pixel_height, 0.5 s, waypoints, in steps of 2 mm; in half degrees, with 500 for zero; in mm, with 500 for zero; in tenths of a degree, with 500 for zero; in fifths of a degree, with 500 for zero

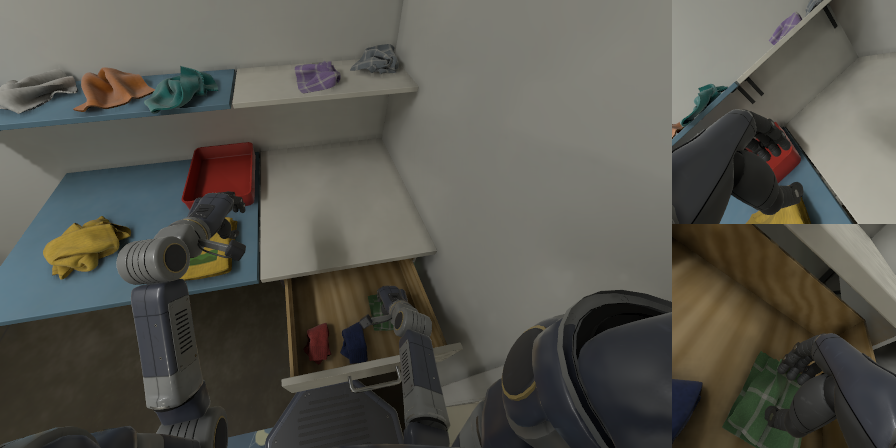R 148 815 292, -1 100 2, -8 -2 100, 42, tips 15 18 124, 21 75 125, 4 75 125, -13 76 122, -28 77 110. L -237 468 376, 3 91 42, -9 42 -90, 42, tips 15 -18 124, 21 -75 125, 4 -75 125, -13 -75 122, -27 -77 110. Base. Head -10 52. Camera 1441, 0 79 61, 100 1 0

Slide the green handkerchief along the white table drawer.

R382307311500500500500t500500500m500500500r500500500l500500500 L236218487501500500499t500500500i500500500m500500500r500500500l500500500 B500500500
